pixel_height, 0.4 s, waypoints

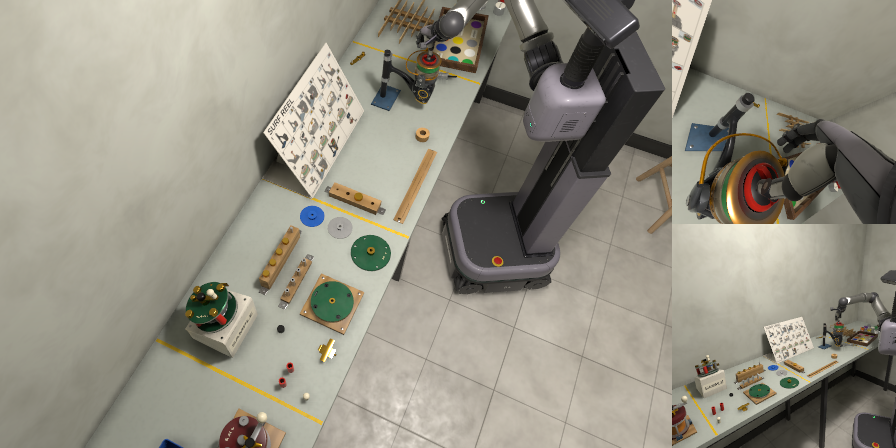R 291 1252 1370, 0 100 0, -35 0 94, 48, tips 12 8 105, 20 69 105, 5 69 105, -8 34 56. Base. Camera 1515, 0 87 50, 100 0 0

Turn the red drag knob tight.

R423048262500500500486t502505500i500500500m500500500r500500500 B500500500
